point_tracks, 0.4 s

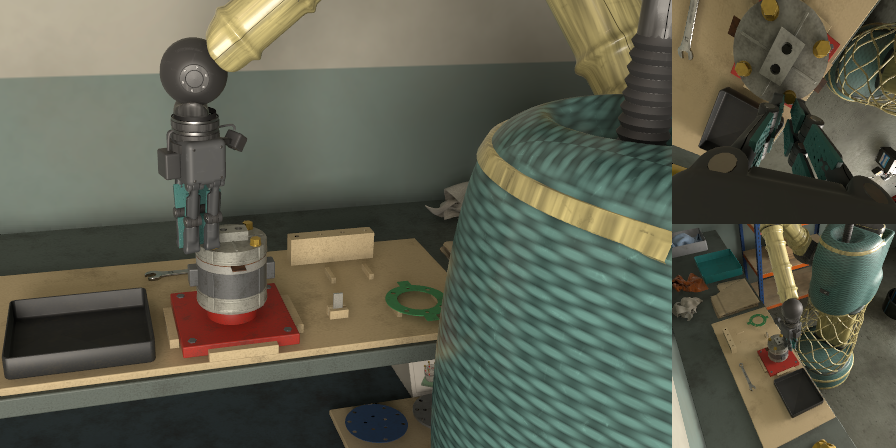R -193 16 1143, -4 92 38, 53 34 -78, 12. Base. Camera 642, 3 -92 -38
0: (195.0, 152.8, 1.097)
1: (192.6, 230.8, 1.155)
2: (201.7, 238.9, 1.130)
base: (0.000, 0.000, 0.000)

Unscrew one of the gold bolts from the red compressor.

0: (208.4, 155.1, 1.087)
1: (200.2, 237.2, 1.133)
2: (219.7, 238.3, 1.133)
